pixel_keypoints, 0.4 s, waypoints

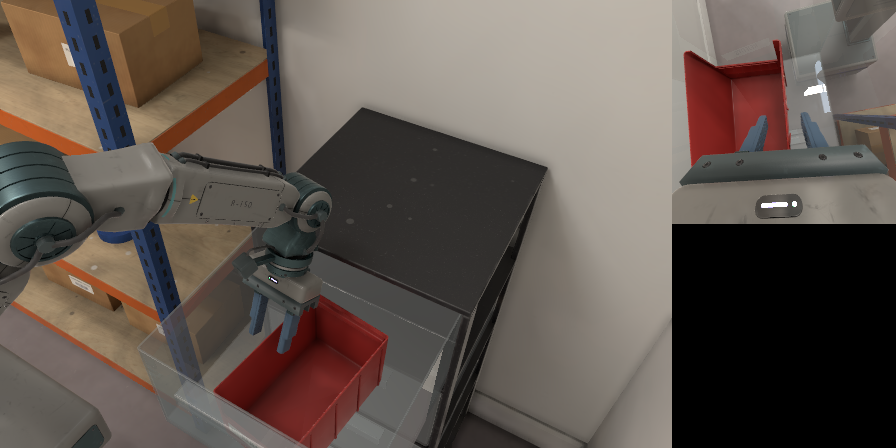R -101 171 896, -23 90 38, -80 -40 46, 47. Camera 876, 1 -72 -69

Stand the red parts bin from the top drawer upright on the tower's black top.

R446589521
